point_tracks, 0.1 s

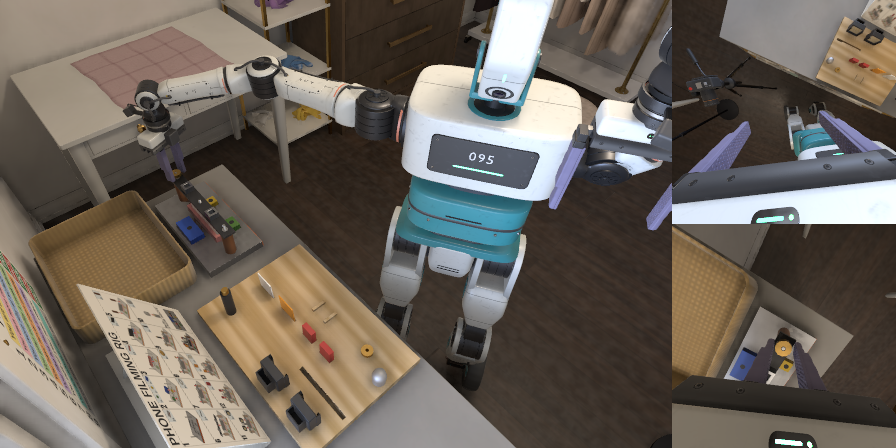R -468 -151 1379, 1 67 74, 47 -66 59, 36. L 403 -23 709, 1 67 75, -95 -23 22, 128. Base. Camera 1052, -1 -67 -75
0: (163.4, 138.5, 1.289)
1: (168.4, 177.2, 1.362)
2: (181.2, 165.8, 1.395)
10: (640.9, 144.4, 0.619)
11: (551.3, 196.7, 0.725)
12: (656.8, 218.7, 0.693)
base: (0.000, 0.000, 0.000)

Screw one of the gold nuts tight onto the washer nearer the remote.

0: (163.4, 138.5, 1.289)
1: (170.0, 175.8, 1.366)
2: (179.7, 167.2, 1.391)
